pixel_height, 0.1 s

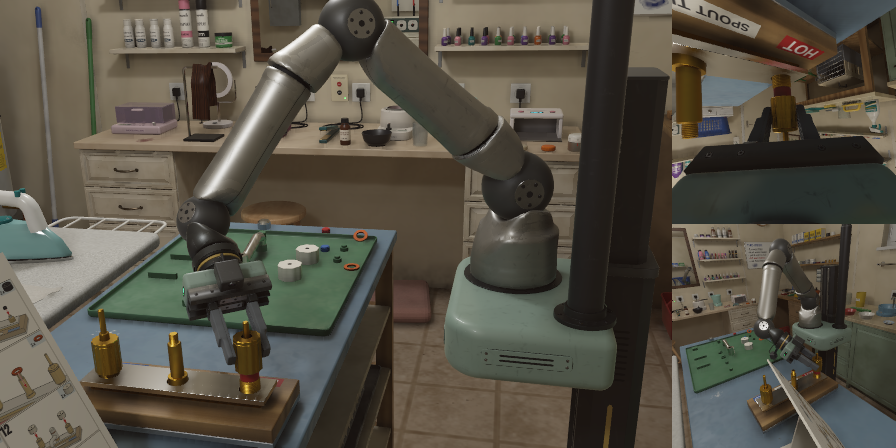R -126 437 808, 34 53 -78, 92 0 40, 35. Base. Camera 538, -1 32 95, 100 3 0

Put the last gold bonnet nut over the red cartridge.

R246351098500500500491 B500500500
